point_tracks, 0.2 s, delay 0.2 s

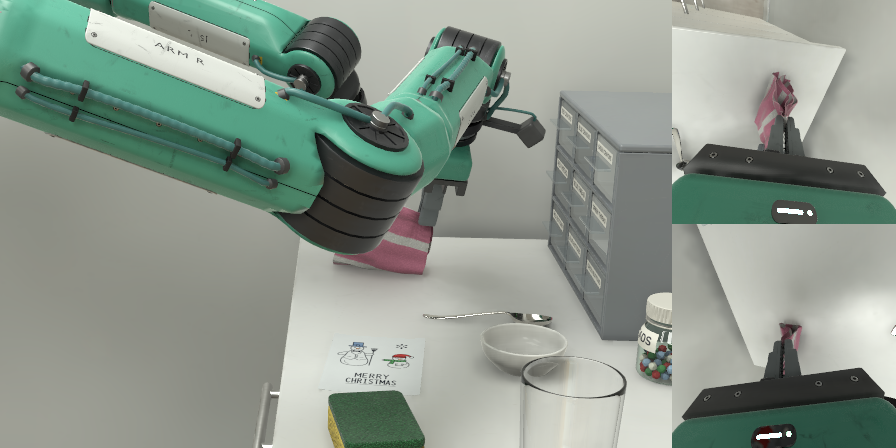R 110 -14 1340, -13 75 65, 1 65 -76, 3. L 38 -28 1358, 26 74 62, 2 -65 76, 3. Camera 440, 2 -96 -28
0: (447.2, 130.6, 1.262)
1: (426.5, 205.0, 1.348)
2: (427.9, 217.7, 1.331)
10: (340.8, 121.5, 1.283)
11: (366.3, 194.2, 1.367)
12: (366.3, 206.4, 1.349)

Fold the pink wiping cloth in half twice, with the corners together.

0: (447.7, 132.1, 1.261)
1: (427.1, 206.2, 1.348)
2: (428.6, 219.6, 1.329)
10: (339.8, 125.2, 1.283)
11: (365.8, 197.7, 1.366)
12: (365.9, 208.3, 1.351)
